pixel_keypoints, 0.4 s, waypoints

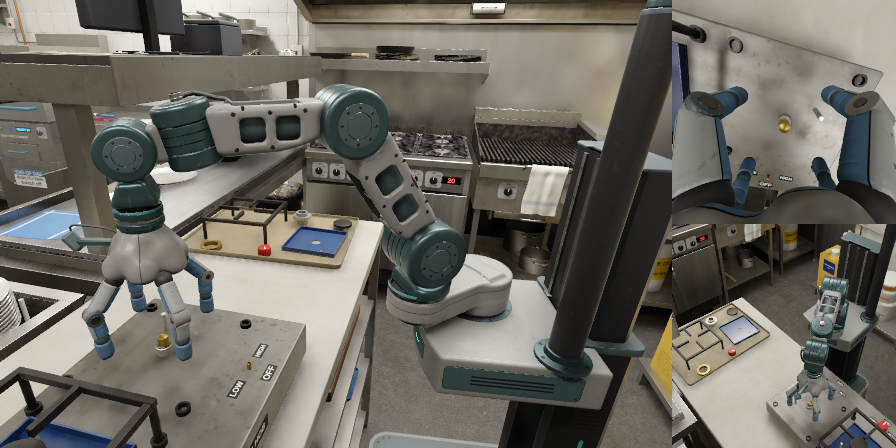R -262 148 594, -2 92 39, 70 -26 66, 129, tips 0 -74 158, 75 0 158, 0 75 158, -75 0 158. Base. Camera 1400, 2 -92 -39

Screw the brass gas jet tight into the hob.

R311533496292677493351610499t500517500i482500500m500483500r517500500 B500500500
